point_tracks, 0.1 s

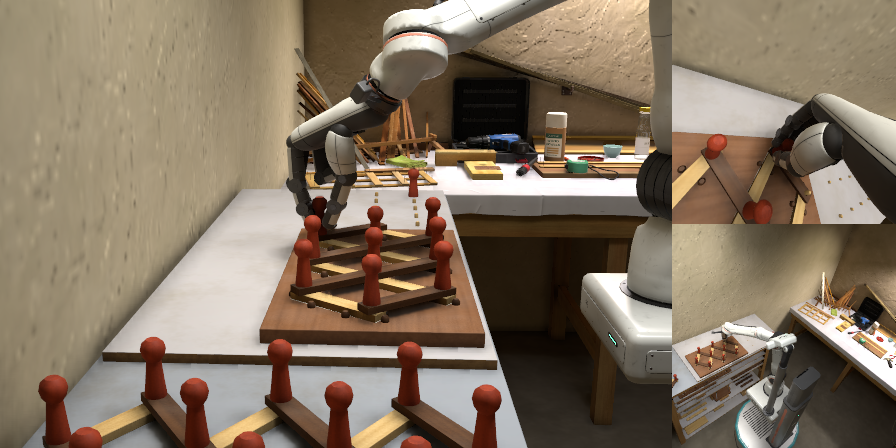R -23 -13 1190, -3 96 28, -83 -18 52, 6, tips 21 51 176, 35 76 178, 8 82 178, -14 61 80, -31 60 72. Base. Camera 363, -1 -97 -25
0: (321.8, 135.4, 1.156)
1: (327.2, 215.6, 1.183)
2: (312.8, 212.7, 1.197)
3: (0.021, 0.051, 0.176)
4: (0.035, 0.076, 0.178)
5: (0.008, 0.082, 0.178)
6: (-0.014, 0.061, 0.080)
7: (-0.031, 0.060, 0.072)
base: (0.000, 0.000, 0.000)

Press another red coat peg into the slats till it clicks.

0: (321.7, 131.3, 1.155)
1: (328.1, 211.9, 1.181)
2: (311.8, 208.6, 1.196)
3: (0.021, 0.049, 0.175)
4: (0.034, 0.079, 0.177)
5: (0.008, 0.083, 0.178)
6: (-0.014, 0.061, 0.079)
7: (-0.030, 0.059, 0.073)
